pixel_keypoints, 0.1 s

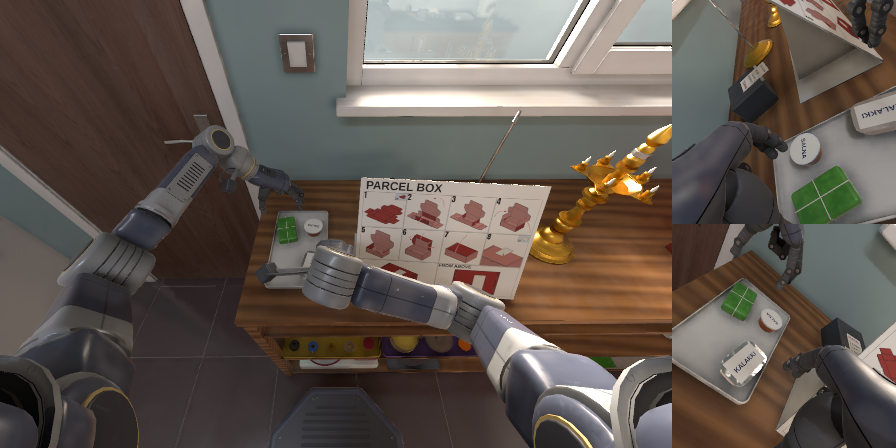R -19 116 562, 1 64 77, -1 -77 64, 96, tips 15 -12 123, 23 106 124, 6 106 125, -10 41 66, -21 39 60. L -156 -47 709, 0 64 77, -98 15 -13, 87, tips 15 4 125, 24 -97 125, 7 -98 126, -10 -40 66, -21 -39 59. Base. Head 0 50. Camera 632, 0 -64 -77

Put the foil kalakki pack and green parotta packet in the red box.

R476507560477585558481525544t500500500i500500500m500500500r500500500l500500500 L437424501428478501463470500t500500500i500500500m500500500r500500500l500500500 B500500500
